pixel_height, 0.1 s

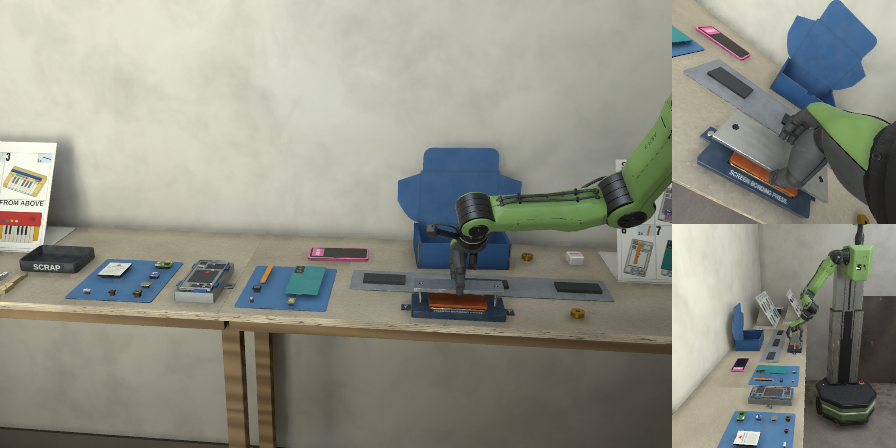R 265 610 1333, 1 100 1, 12 -1 99, 48, tips 15 14 124, 24 77 125, 6 77 125, -10 43 56. Base. Camera 675, 0 34 94, 100 0 0

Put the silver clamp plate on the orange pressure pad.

R458283064500500500485t502533492i498483497m500484496r500500500 B500500500
